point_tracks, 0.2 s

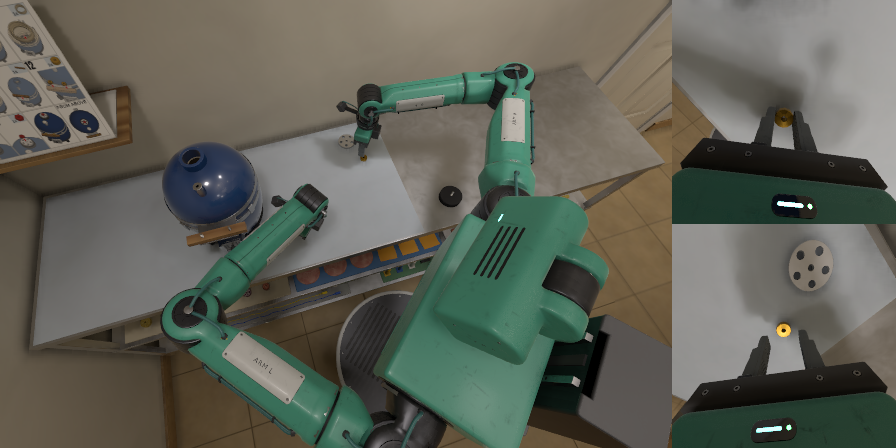R 95 -262 1080, 0 41 91, 35 -85 39, 40. L -95 16 984, -15 34 93, 45 -81 37, 24. Base. Camera 940, -1 -41 -91
0: (365.9, 122.1, 0.971)
1: (360.0, 153.5, 1.068)
2: (365.5, 140.1, 1.092)
10: (307.1, 213.9, 0.873)
11: (308.0, 222.3, 0.992)
12: (301.1, 233.8, 0.976)
base: (0.000, 0.000, 0.000)

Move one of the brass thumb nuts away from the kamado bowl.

0: (365.9, 122.2, 0.971)
1: (360.0, 153.5, 1.068)
2: (365.4, 140.2, 1.092)
10: (307.6, 216.6, 0.889)
11: (306.6, 227.6, 1.004)
12: (303.5, 232.8, 0.997)
